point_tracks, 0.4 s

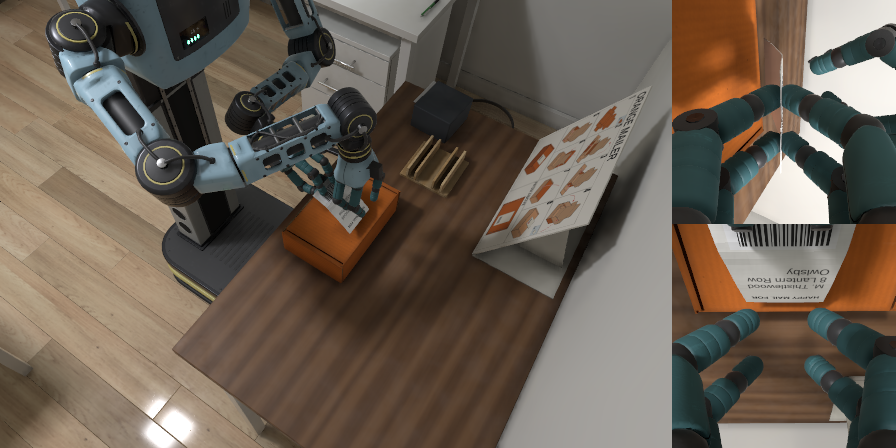R 48 -48 988, 10 60 79, 56 -69 46, 30, tips 18 -23 131, 19 23 131, -19 23 131, -19 -23 131. L -21 -80 1022, 75 66 8, 35 -30 -89, 0, tips 19 4 130, 19 -8 130, -19 -8 131, -19 4 131. Base. Camera 1776, 1 -54 -84
0: (354.7, 156.4, 0.893)
1: (352.0, 207.4, 0.977)
2: (365.4, 190.8, 1.000)
3: (0.018, -0.023, 0.131)
4: (0.019, 0.023, 0.131)
5: (-0.019, 0.023, 0.131)
6: (-0.019, -0.023, 0.131)
10: (281.1, 145.4, 1.013)
11: (326.6, 182.4, 1.013)
12: (323.4, 186.0, 1.031)
13: (0.019, 0.004, 0.130)
14: (0.019, -0.008, 0.130)
15: (-0.019, -0.008, 0.131)
16: (-0.019, 0.004, 0.131)
base: (0.000, 0.000, 0.000)

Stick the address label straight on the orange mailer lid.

0: (354.6, 159.2, 0.892)
1: (351.9, 209.9, 0.976)
2: (365.4, 193.0, 0.999)
10: (281.1, 147.4, 1.011)
11: (326.6, 184.5, 1.012)
12: (323.4, 188.0, 1.029)
13: (0.019, -0.003, 0.127)
14: (0.019, 0.005, 0.124)
15: (-0.019, 0.005, 0.124)
16: (-0.019, -0.008, 0.125)
